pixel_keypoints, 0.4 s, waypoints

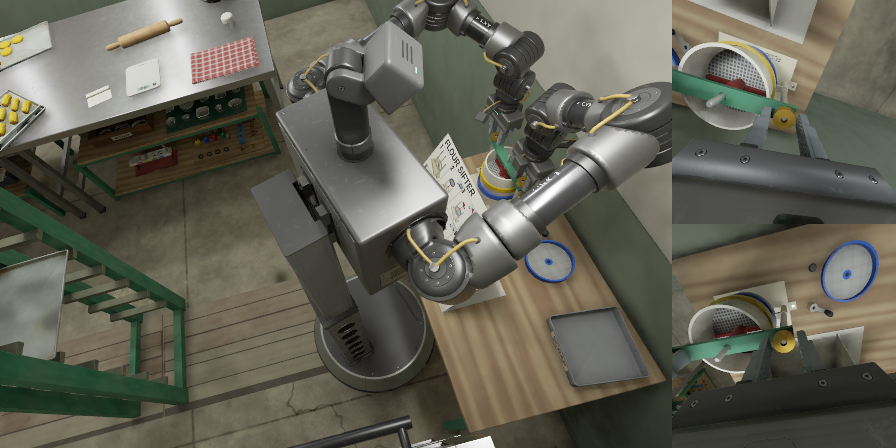R 511 -118 1058, 15 47 87, 26 83 -49, 36. L 474 -261 1142, 16 47 87, -31 -82 49, 36. Base. Camera 1154, -15 -47 -87

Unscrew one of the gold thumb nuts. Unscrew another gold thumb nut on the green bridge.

R697393500688423497682446504 L668322501661357498656378503 B500500500
